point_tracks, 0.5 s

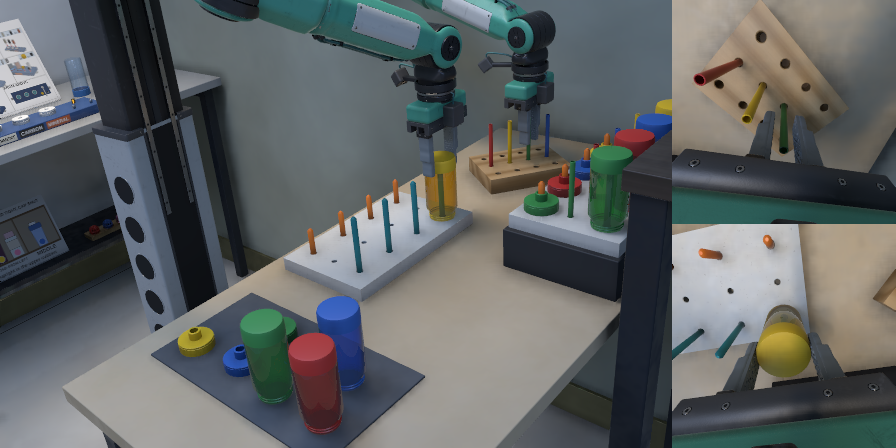R 183 -107 1245, 12 89 45, 68 -40 61, 55. L 391 -178 1430, 11 88 46, 68 -40 61, 22. Base. Camera 626, -11 -88 -46
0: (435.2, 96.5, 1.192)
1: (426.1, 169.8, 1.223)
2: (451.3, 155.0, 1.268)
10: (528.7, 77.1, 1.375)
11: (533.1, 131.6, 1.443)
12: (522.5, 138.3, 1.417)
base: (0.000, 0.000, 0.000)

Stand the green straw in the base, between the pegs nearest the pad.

0: (435.5, 97.1, 1.192)
1: (423.8, 171.8, 1.219)
2: (454.0, 154.1, 1.274)
10: (528.6, 77.0, 1.375)
11: (530.3, 133.2, 1.436)
12: (525.2, 136.5, 1.424)
